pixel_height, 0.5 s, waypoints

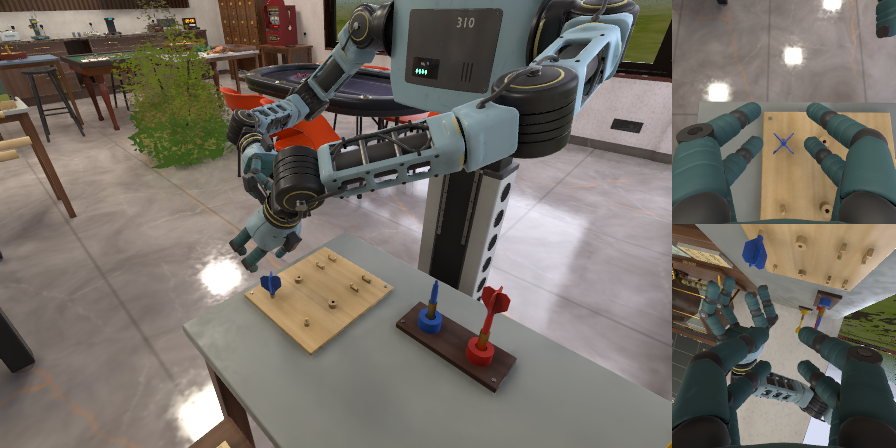R -118 321 631, 45 36 -81, 77 30 56, 25, tips 19 -21 131, 19 21 131, -19 21 131, -19 -21 131. L -140 377 515, -40 82 41, 71 0 70, 40, tips 19 28 131, 19 -28 131, -19 -28 131, -19 28 131. Base. Camera 487, -1 53 85, 100 2 0

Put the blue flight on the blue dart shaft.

R279193166500500500499t500499500i500500500m500500500r500500500 L264262086500500500484t500491499i500510499m500510499r500491499 B500500500
